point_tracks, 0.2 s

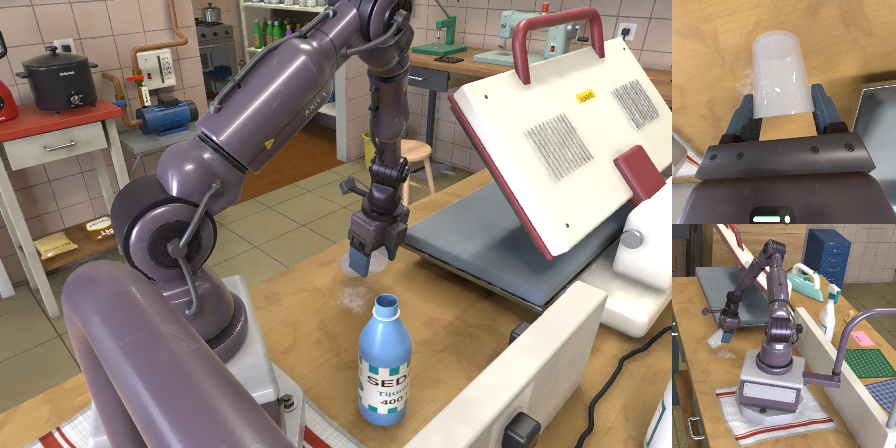R 66 61 857, -9 80 59, 72 -35 59, 62. Camera 533, -2 -87 -48
0: (382.3, 201.2, 0.787)
1: (356.0, 266.4, 0.833)
2: (387.1, 248.4, 0.881)

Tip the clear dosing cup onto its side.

0: (382.3, 210.0, 0.787)
1: (348.3, 266.9, 0.845)
2: (379.1, 250.0, 0.892)
